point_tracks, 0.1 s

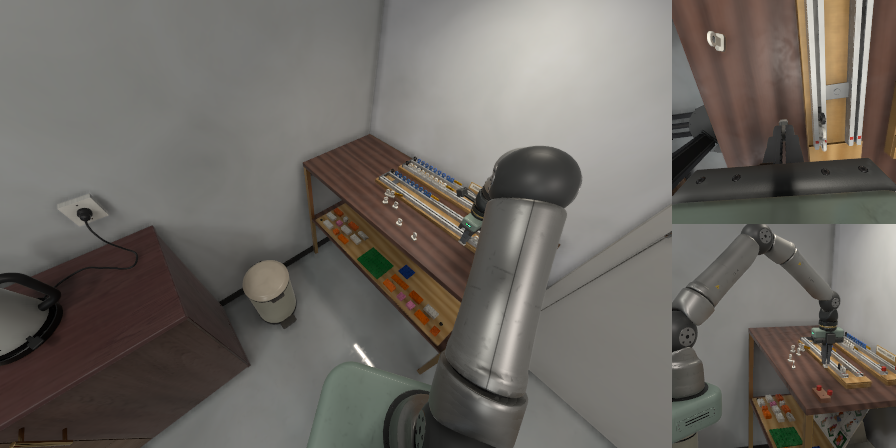R 443 49 818, 0 66 75, 82 -43 38, 4. Base. Camera 1544, 0 -66 -75
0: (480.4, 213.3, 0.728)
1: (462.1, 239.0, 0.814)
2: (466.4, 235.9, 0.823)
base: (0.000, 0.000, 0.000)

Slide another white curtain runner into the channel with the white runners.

0: (499.5, 215.8, 0.715)
1: (479.4, 241.5, 0.801)
2: (482.7, 238.6, 0.809)
